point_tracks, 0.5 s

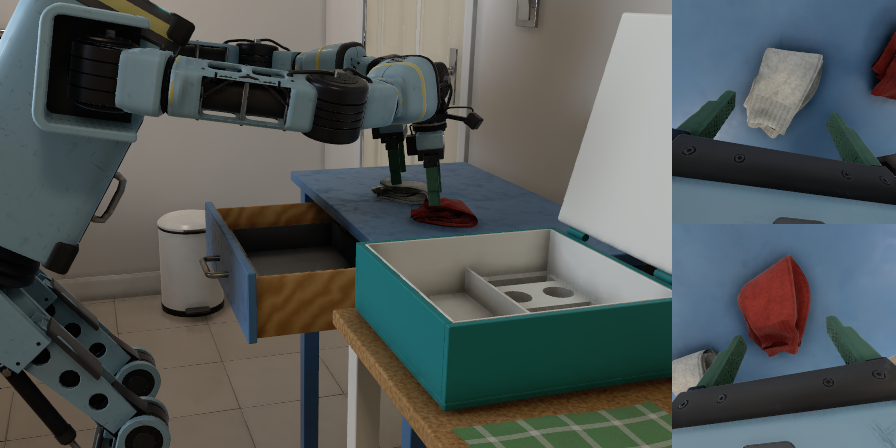R 187 -59 1498, 11 96 25, -15 27 -95, 97. L 131 -108 1665, 12 96 25, -16 27 -95, 110. Base. Camera 559, 1 -96 -28
0: (428.9, 128.9, 1.468)
1: (435.0, 185.0, 1.554)
2: (433.3, 199.1, 1.443)
10: (391.6, 114.7, 1.635)
11: (395.0, 178.2, 1.604)
12: (400.0, 165.3, 1.727)
base: (0.000, 0.000, 0.000)

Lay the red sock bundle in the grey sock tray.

0: (427.5, 151.3, 1.480)
1: (433.7, 205.0, 1.572)
2: (431.8, 222.3, 1.448)
10: (390.7, 134.3, 1.647)
11: (394.1, 197.7, 1.615)
12: (399.1, 183.5, 1.739)
